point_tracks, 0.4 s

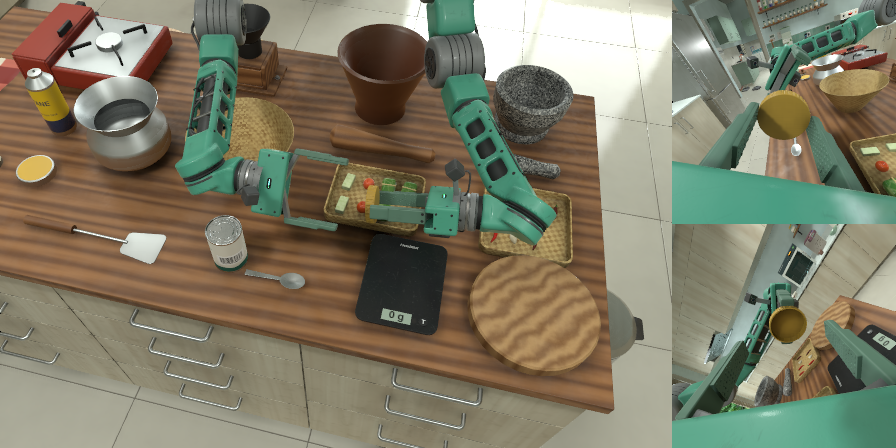R -1 -52 938, 97 19 -13, -17 97 17, 104. L 70 -34 933, -97 -9 22, 24 -37 90, 63. Base. Camera 1019, 1 -59 -81
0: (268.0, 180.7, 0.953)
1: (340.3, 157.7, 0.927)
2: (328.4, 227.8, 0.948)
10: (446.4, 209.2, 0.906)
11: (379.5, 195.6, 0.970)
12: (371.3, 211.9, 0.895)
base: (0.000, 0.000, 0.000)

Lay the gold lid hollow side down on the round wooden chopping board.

0: (268.1, 180.7, 0.953)
1: (340.4, 157.7, 0.927)
2: (328.4, 227.8, 0.948)
10: (487.0, 206.2, 0.885)
11: (421.4, 209.8, 0.970)
12: (411.6, 225.8, 0.901)
